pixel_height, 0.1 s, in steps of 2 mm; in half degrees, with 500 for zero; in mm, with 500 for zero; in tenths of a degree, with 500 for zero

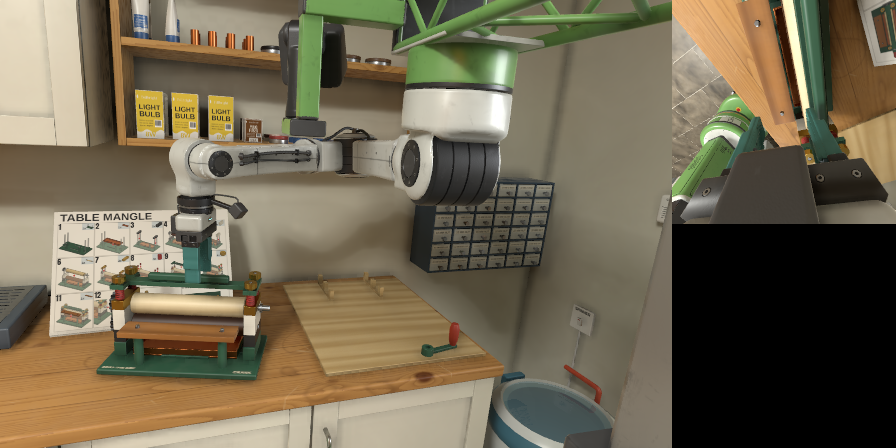R -258 304 798, 1 100 0, 2 0 100, 55. Base. Camera 1423, 1 23 97, 100 -6 0

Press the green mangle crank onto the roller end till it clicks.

R222264561500511497500
